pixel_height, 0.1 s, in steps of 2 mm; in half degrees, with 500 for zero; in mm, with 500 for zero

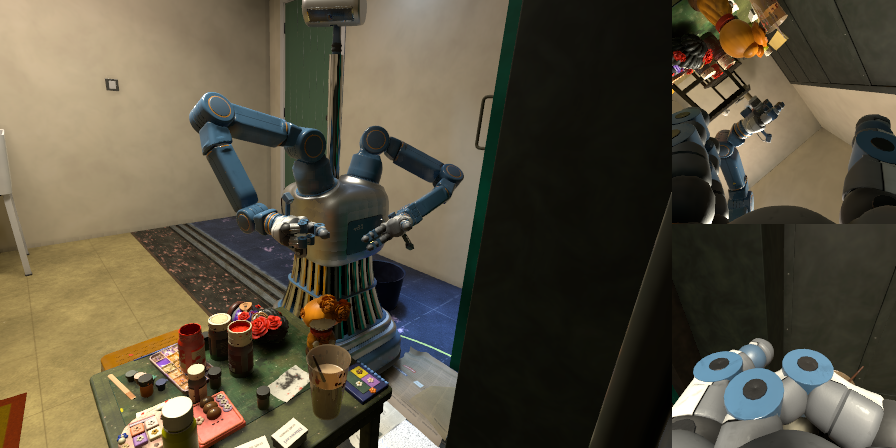R -38 275 798, 80 -1 -60, -60 5 -80, 0, tips 0 -20 119, 15 -12 51, -16 -13 80. L 171 334 1012, -47 5 -88, 73 -54 -42, 115, tips 0 72 116, 15 -71 117, -15 -71 117. Camera 1042, 1 29 96, 100 -4 0

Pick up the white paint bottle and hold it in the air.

R337230386498479499507t500500500i499516483m499536448 L381237351514496530500
